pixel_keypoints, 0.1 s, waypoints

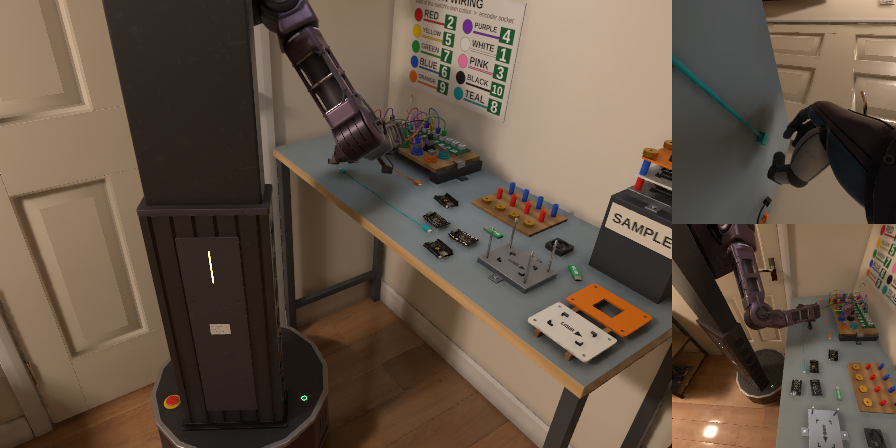R 20 -175 1446, -14 15 98, -98 9 -15, 12, tips 14 22 90, 15 56 92, 5 36 62, -9 34 55, -18 33 50. Base. Camera 1446, 1 -85 -53

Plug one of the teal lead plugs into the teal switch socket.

R513398506512415506499416505t501499500i500500500m500500499r500500500l500500499 B500499500
